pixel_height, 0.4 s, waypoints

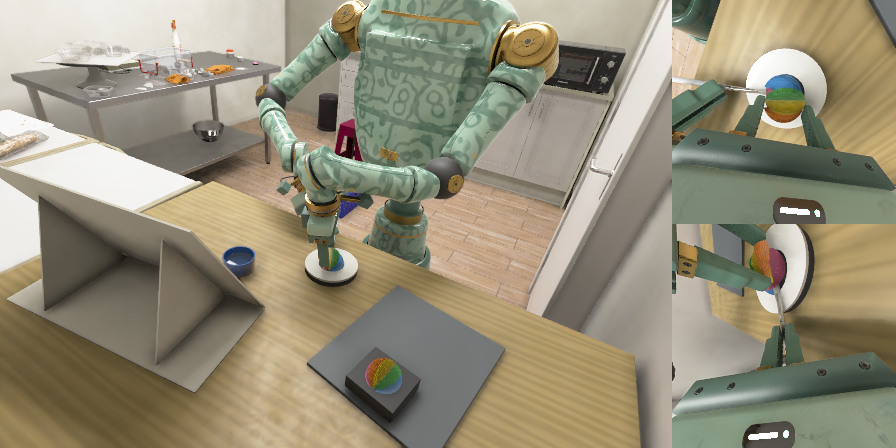R 27 514 770, 49 64 -59, -72 68 14, 6. L 17 503 670, 11 99 12, -15 13 -98, 52. Base. Camera 554, 4 54 84, 100 -7 0

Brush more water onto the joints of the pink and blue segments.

R330230040500500500494 L326251051499500501499 B500500500
